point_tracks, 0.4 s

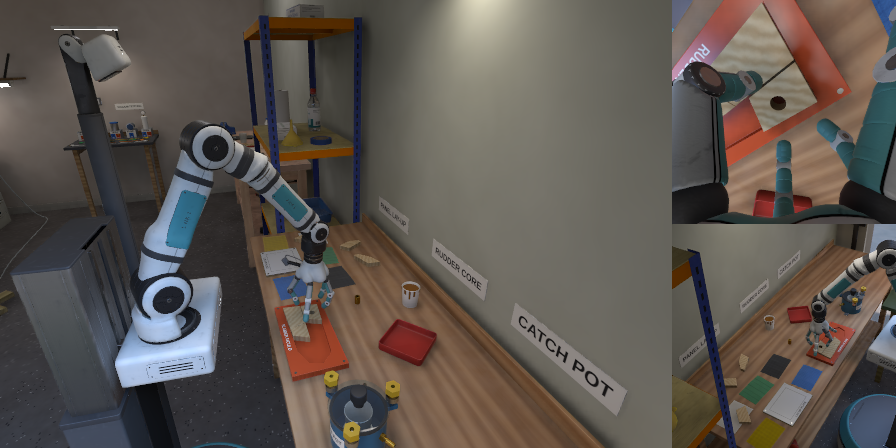R -81 249 1204, -7 92 38, 97 -3 24, 75, tips 0 -45 146, 112 -37 130, 27 36 147, -27 37 147, -110 -36 132. Base. Camera 780, -1 -92 -40
0: (311.7, 266.9, 1.158)
1: (295.7, 300.3, 1.193)
2: (324.2, 297.9, 1.216)
3: (0.000, -0.045, 0.146)
4: (0.112, -0.037, 0.130)
5: (0.027, 0.036, 0.147)
6: (-0.027, 0.037, 0.147)
7: (-0.110, -0.036, 0.132)
base: (0.000, 0.000, 0.000)

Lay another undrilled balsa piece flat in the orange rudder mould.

0: (311.8, 267.1, 1.157)
1: (295.7, 300.5, 1.192)
2: (324.3, 298.1, 1.215)
4: (0.113, -0.037, 0.129)
6: (-0.027, 0.036, 0.147)
7: (-0.113, -0.037, 0.129)
base: (-0.001, 0.022, 0.000)
